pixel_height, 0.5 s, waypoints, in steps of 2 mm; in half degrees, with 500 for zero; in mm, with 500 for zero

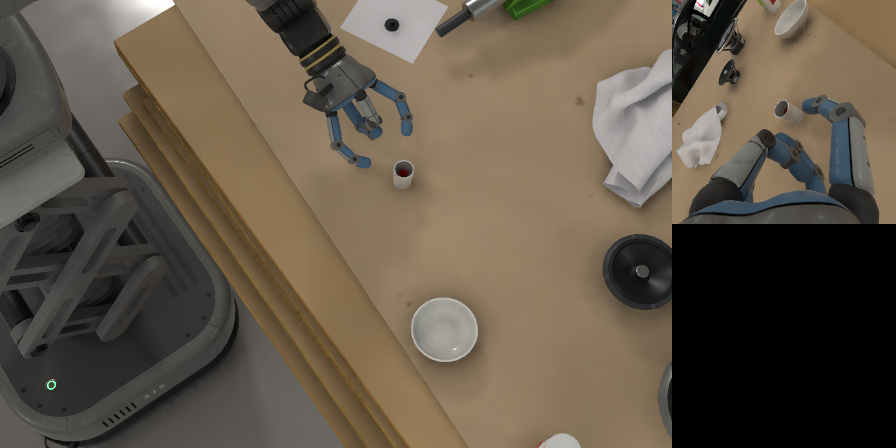R 59 1246 590, 57 46 -68, -29 89 36, 0, tips 0 23 81, 35 0 123, 0 -4 97, -35 0 123. Camera 2084, 0 93 36, 100 0 0

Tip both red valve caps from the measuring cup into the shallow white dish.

R400168407500500500500t500501505i500500500m500492488r500500500
